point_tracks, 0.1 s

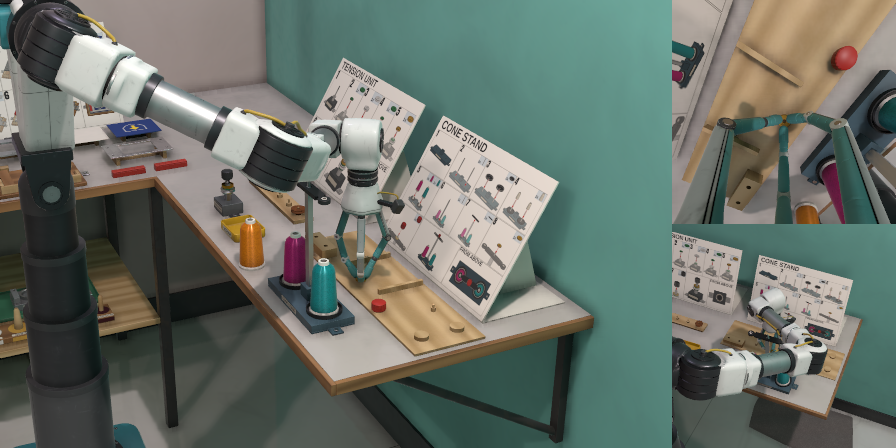R 51 102 2223, 0 91 42, -90 18 -40, 9, tips 0 -9 199, 10 5 199, -10 5 199. Base. Camera 1037, 0 -91 -41
0: (361.1, 219.4, 2.173)
1: (366.5, 271.9, 2.229)
2: (353.9, 274.8, 2.218)
3: (0.000, -0.009, 0.199)
4: (0.010, 0.005, 0.199)
5: (-0.010, 0.005, 0.199)
base: (0.000, 0.000, 0.000)

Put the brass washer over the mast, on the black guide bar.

0: (361.0, 195.9, 2.152)
1: (364.5, 250.0, 2.206)
2: (355.7, 251.9, 2.198)
3: (0.000, -0.007, 0.198)
4: (0.006, 0.004, 0.198)
5: (-0.007, 0.004, 0.198)
